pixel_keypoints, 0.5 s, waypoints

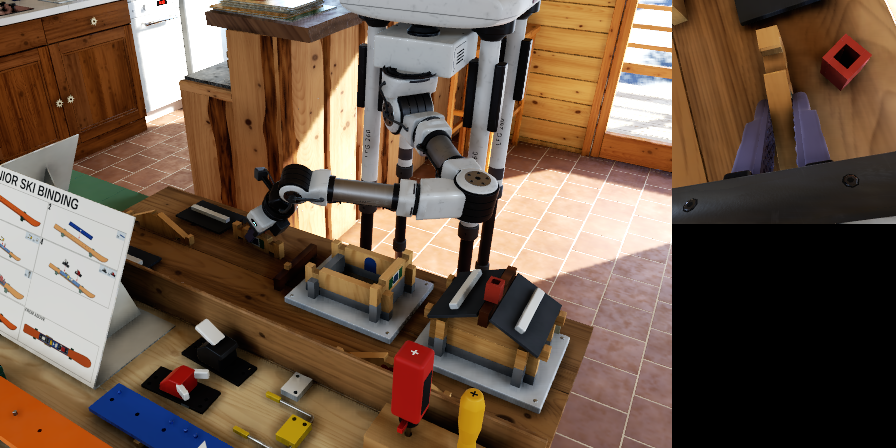R -188 24 1380, -48 47 74, 63 -41 66, 15. Base. Camera 750, 0 -86 -52

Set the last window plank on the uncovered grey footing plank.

R446450479418496478424490472
